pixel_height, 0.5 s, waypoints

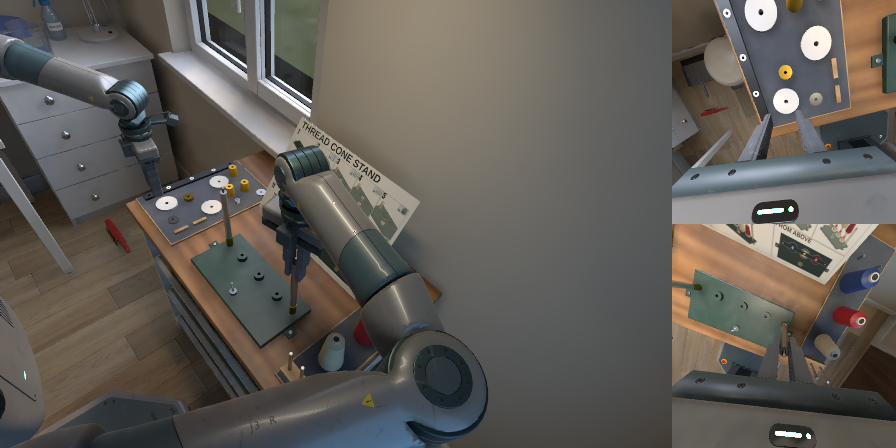R -6 611 441, 0 100 0, 85 0 -53, 15. L -416 717 769, 0 100 0, 58 0 -81, 43. Base. Camera 798, 9 72 69, 99 -13 0

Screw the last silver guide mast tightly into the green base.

R294274175500500500485 B500500500
